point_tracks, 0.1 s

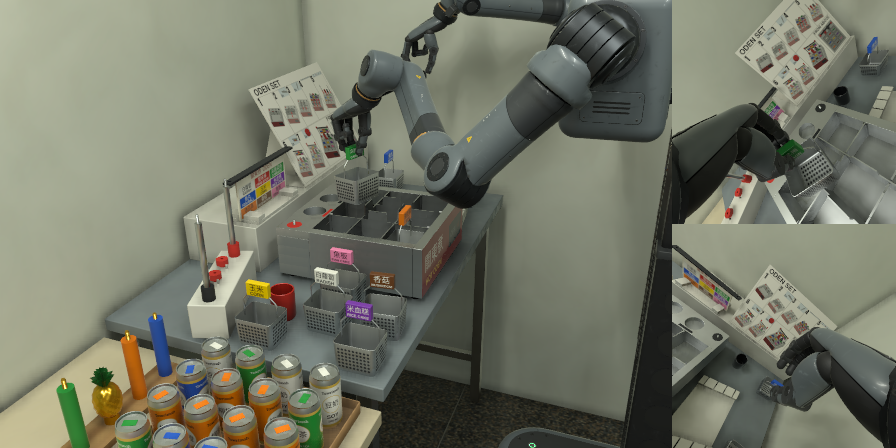R 224 -414 1719, 6 91 41, -91 -12 40, 27, tips 17 25 124, 25 68 124, 6 68 125, -13 40 66. L 44 -175 1501, 6 92 40, 68 26 -69, 8, tips 17 -35 123, 25 -59 125, 6 -59 124, -13 -42 57. Base. Camera 741, -5 -91 -40
0: (419.2, 19.8, 1.669)
1: (427.9, 67.0, 1.709)
2: (410.9, 66.6, 1.728)
3: (0.017, 0.025, 0.124)
4: (0.025, 0.068, 0.124)
5: (0.006, 0.068, 0.125)
6: (-0.013, 0.040, 0.066)
10: (351.6, 96.2, 1.453)
11: (358.2, 148.7, 1.492)
12: (349.8, 146.5, 1.511)
13: (0.017, -0.035, 0.123)
14: (0.025, -0.059, 0.125)
15: (0.006, -0.059, 0.124)
16: (-0.013, -0.042, 0.057)
base: (0.000, 0.000, 0.000)

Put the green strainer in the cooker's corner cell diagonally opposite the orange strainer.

0: (419.1, 19.9, 1.669)
1: (427.9, 67.2, 1.709)
2: (410.8, 66.7, 1.728)
5: (0.006, 0.069, 0.125)
6: (-0.013, 0.040, 0.067)
10: (358.6, 91.1, 1.509)
11: (363.8, 141.3, 1.552)
12: (356.9, 140.3, 1.563)
13: (0.019, -0.049, 0.118)
14: (0.024, -0.052, 0.122)
15: (0.006, -0.053, 0.122)
16: (-0.013, -0.041, 0.057)
